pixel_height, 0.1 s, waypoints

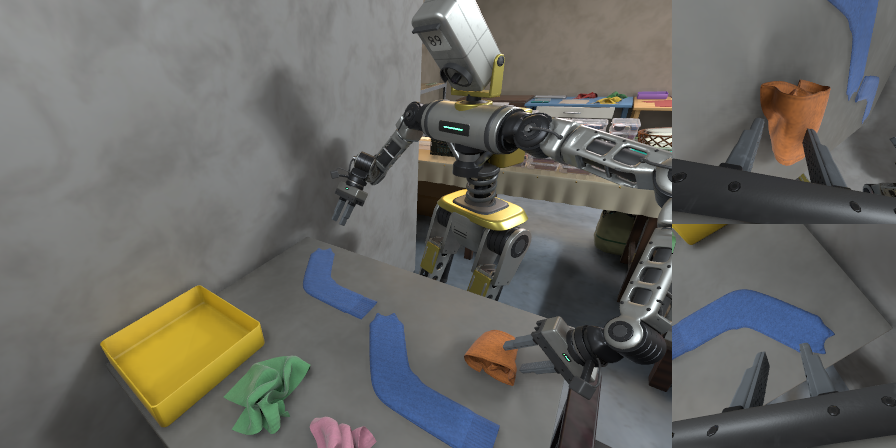R -31 492 994, -48 82 -31, -53 0 84, 36. L 336 594 486, -53 70 48, -52 -71 47, 46. Base. Camera 637, -4 45 89, 100 8 0

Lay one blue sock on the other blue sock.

R338219144 L525355054488501485500
